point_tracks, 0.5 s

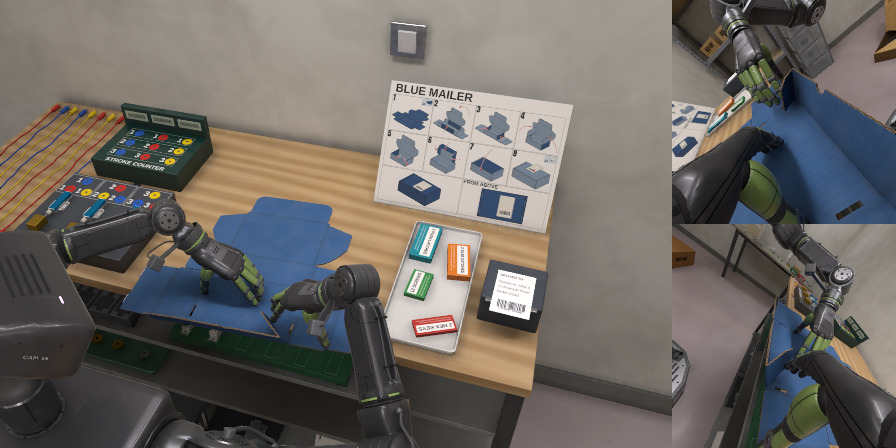R -72 207 1228, -5 71 71, -86 -40 33, 96, tips 15 -12 123, 21 105 124, 4 106 125, -13 107 122, -28 105 102. L -227 153 1339, 7 73 68, -96 -14 24, 96, tips 15 13 122, 21 -106 124, 4 -107 125, -13 -107 122, -28 -104 102. Base. Camera 1868, -3 -74 -67
0: (299.2, 289.5, 1.143)
1: (323.5, 341.3, 1.209)
2: (274.3, 314.8, 1.247)
3: (0.015, -0.012, 0.123)
4: (0.021, 0.105, 0.124)
5: (0.004, 0.106, 0.125)
6: (-0.013, 0.107, 0.122)
7: (-0.028, 0.105, 0.102)
10: (218.6, 255.3, 1.258)
11: (204.8, 289.8, 1.354)
12: (254.4, 298.7, 1.325)
13: (0.015, 0.013, 0.122)
14: (0.021, -0.106, 0.124)
15: (0.004, -0.107, 0.125)
16: (-0.013, -0.107, 0.122)
17: (-0.028, -0.104, 0.102)
base: (0.000, 0.000, 0.000)

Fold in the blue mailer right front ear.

0: (285.2, 299.9, 1.133)
1: (311.4, 350.8, 1.200)
2: (260.4, 326.2, 1.235)
4: (0.021, 0.107, 0.124)
7: (-0.029, 0.105, 0.102)
10: (218.6, 260.3, 1.268)
11: (205.9, 294.5, 1.362)
12: (252.1, 303.5, 1.336)
13: (0.010, 0.007, 0.123)
15: (0.005, -0.102, 0.127)
